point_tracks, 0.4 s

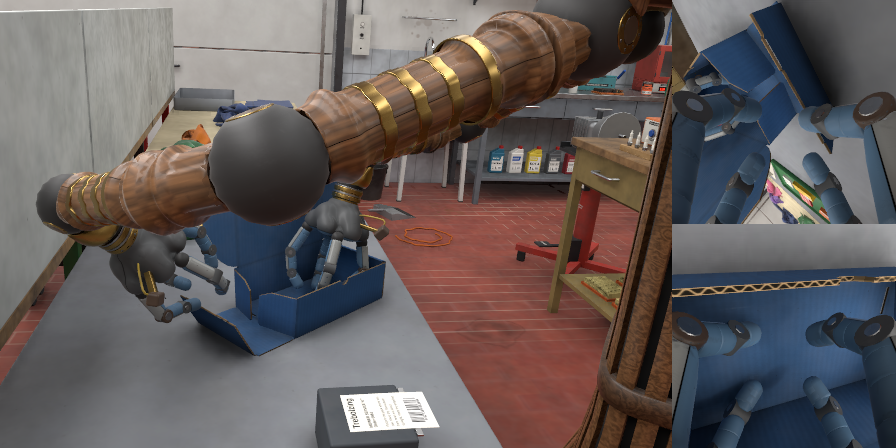R -34 125 1248, -29 96 6, -95 -28 -12, 65, tips 0 -43 179, 41 0 179, 0 42 179, -47 1 179. L -232 104 1052, 47 47 75, -27 88 -38, 54, tips 0 32 175, 42 0 179, 0 -42 179, -42 0 179. Base. Camera 558, 6 -94 -33
0: (335.4, 228.3, 1.241)
1: (338.2, 290.5, 1.252)
2: (298.1, 279.2, 1.243)
3: (0.000, -0.043, 0.179)
4: (0.041, 0.000, 0.179)
5: (0.000, 0.042, 0.179)
6: (-0.047, 0.001, 0.179)
10: (150.6, 253.9, 0.962)
11: (191.5, 304.4, 1.038)
12: (207.1, 264.4, 1.066)
13: (0.000, 0.032, 0.175)
14: (0.042, 0.000, 0.179)
15: (0.000, -0.042, 0.179)
16: (-0.042, 0.000, 0.179)
base: (0.000, 0.000, 0.000)

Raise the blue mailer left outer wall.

0: (334.7, 235.2, 1.246)
1: (331.1, 295.7, 1.254)
2: (302.6, 287.2, 1.247)
3: (0.000, -0.033, 0.176)
4: (0.028, 0.000, 0.174)
5: (0.000, 0.028, 0.174)
6: (-0.034, 0.000, 0.175)
10: (178.5, 237.8, 0.998)
11: (213.1, 292.2, 1.069)
12: (230.6, 250.0, 1.103)
13: (0.000, 0.042, 0.180)
14: (0.041, 0.000, 0.179)
16: (-0.041, 0.000, 0.179)
base: (0.000, 0.000, -0.001)
